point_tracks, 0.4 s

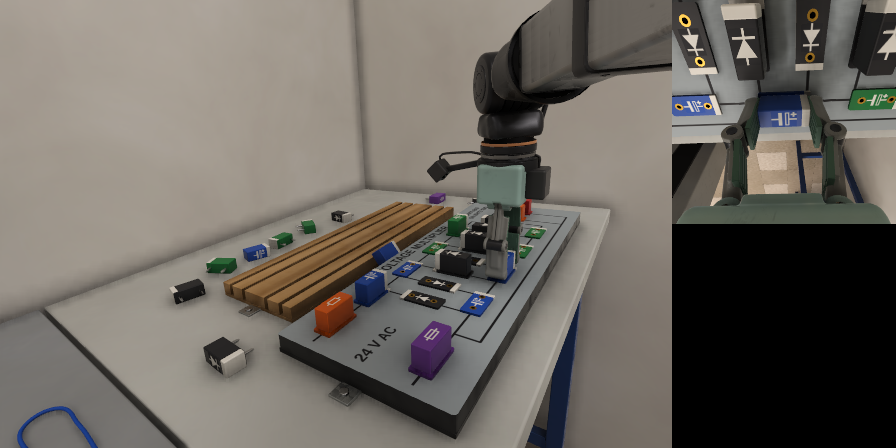R 227 49 506, 9 95 30, 63 -29 72, 45. Base. Camera 256, -9 -95 -30
0: (505.7, 171.2, 0.470)
1: (494.3, 267.6, 0.482)
2: (508.9, 250.5, 0.529)
base: (0.000, 0.000, 0.000)

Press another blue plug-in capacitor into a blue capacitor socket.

0: (505.9, 170.3, 0.470)
1: (492.5, 268.9, 0.477)
2: (510.5, 248.3, 0.534)
